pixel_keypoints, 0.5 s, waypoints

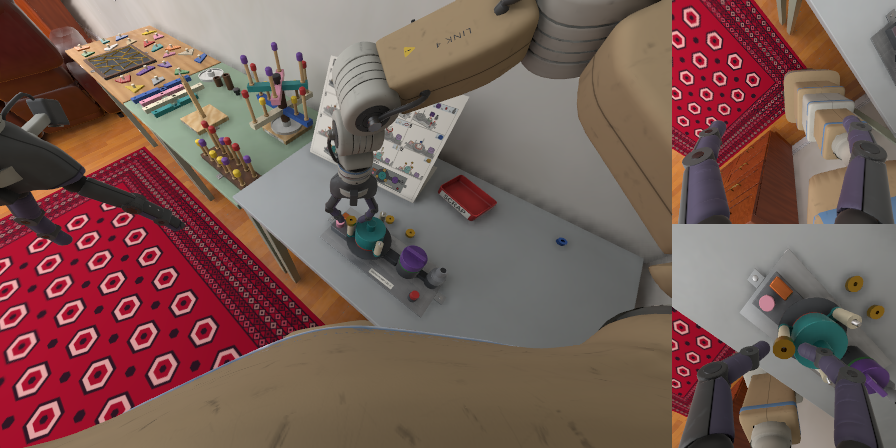R 37 -14 534, 2 54 84, 100 2 -4, 31, tips 0 -24 146, 0 24 146. L -300 8 306, 2 54 84, 99 -13 6, 126, tips 0 75 146, 0 -74 147. Base. Camera 566, -2 -53 -84

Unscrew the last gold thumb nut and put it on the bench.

R517439499509477524520503474t500500500i500500500 L170407500336497500225518500 B500500500
